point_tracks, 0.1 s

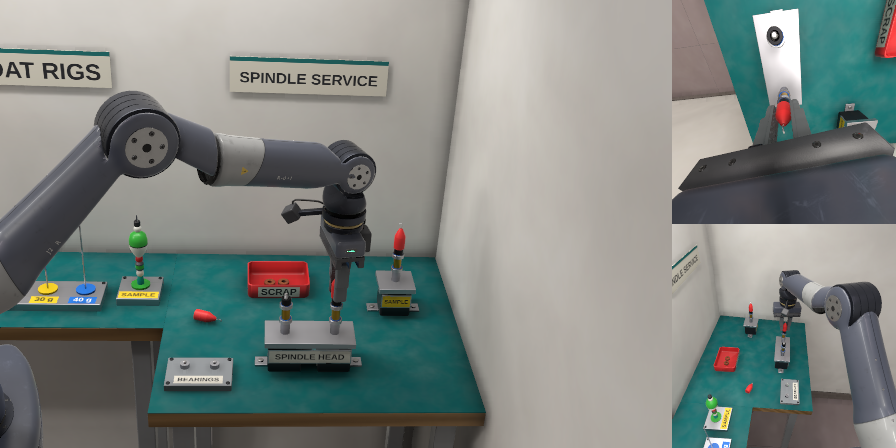R 3 109 1418, -7 88 47, -25 -47 85, 20. Base. Camera 921, 6 -88 -48
0: (342.1, 225.3, 1.362)
1: (339.8, 295.3, 1.401)
2: (333.9, 282.4, 1.435)
base: (0.000, 0.000, 0.000)

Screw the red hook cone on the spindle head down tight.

0: (342.2, 225.3, 1.361)
1: (338.3, 292.0, 1.409)
2: (335.4, 285.6, 1.426)
